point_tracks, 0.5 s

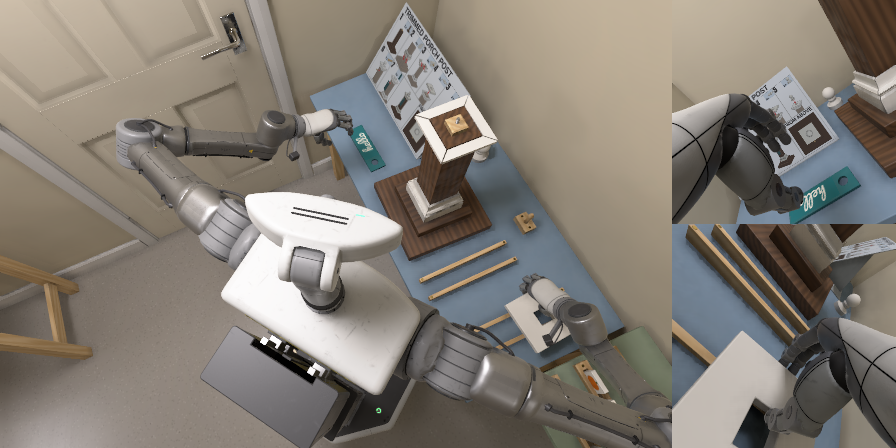R 572 219 1253, 26 31 91, -46 -79 40, 50, tips 13 18 134, 25 84 135, 7 84 135, -12 83 131. L 8 -265 1324, 41 18 90, -82 51 27, 54, tips 13 -16 134, 25 -86 135, 6 -86 135, -11 -86 131. Base. Camera 1997, -8 -36 -93
0: (541.1, 292.0, 1.143)
1: (541.7, 309.5, 1.239)
2: (526.0, 288.7, 1.267)
3: (0.013, 0.018, 0.134)
4: (0.025, 0.084, 0.135)
5: (0.007, 0.084, 0.135)
6: (-0.012, 0.083, 0.131)
10: (320.4, 120.4, 1.217)
11: (327.8, 142.6, 1.334)
12: (347.6, 129.0, 1.314)
13: (0.013, -0.016, 0.134)
14: (0.025, -0.086, 0.135)
15: (0.006, -0.086, 0.135)
16: (-0.011, -0.086, 0.131)
base: (0.000, 0.000, 0.000)

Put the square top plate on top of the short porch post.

0: (551.4, 259.2, 1.073)
1: (544.5, 275.1, 1.179)
2: (537.7, 255.7, 1.194)
3: (0.015, 0.049, 0.126)
4: (0.023, 0.067, 0.132)
5: (0.007, 0.074, 0.133)
6: (-0.012, 0.079, 0.130)
10: (320.2, 120.4, 1.217)
11: (327.7, 142.6, 1.334)
12: (347.5, 129.0, 1.314)
15: (0.006, -0.085, 0.135)
